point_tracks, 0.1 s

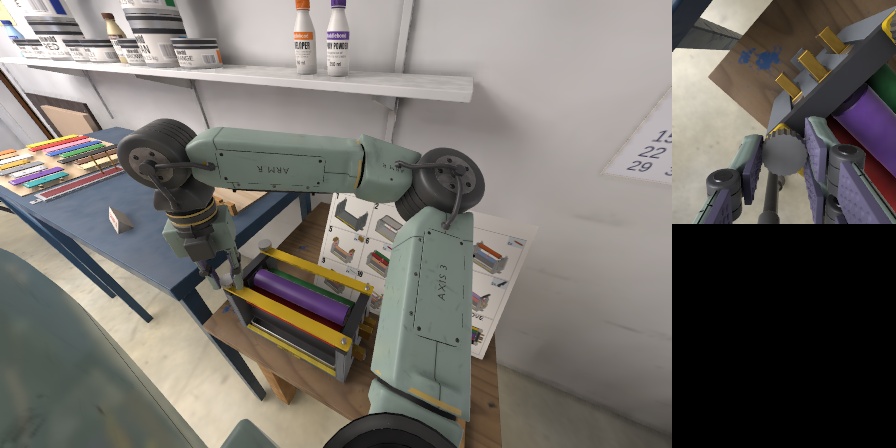R -211 103 432, -1 77 63, 95 -19 24, 28. Base. Head 32 39. Camera 1355, 0 -77 -64
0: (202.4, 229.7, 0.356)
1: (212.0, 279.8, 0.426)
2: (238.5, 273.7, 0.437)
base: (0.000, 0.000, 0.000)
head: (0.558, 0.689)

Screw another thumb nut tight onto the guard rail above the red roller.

0: (202.2, 229.7, 0.356)
1: (219.8, 278.4, 0.429)
2: (230.9, 275.1, 0.435)
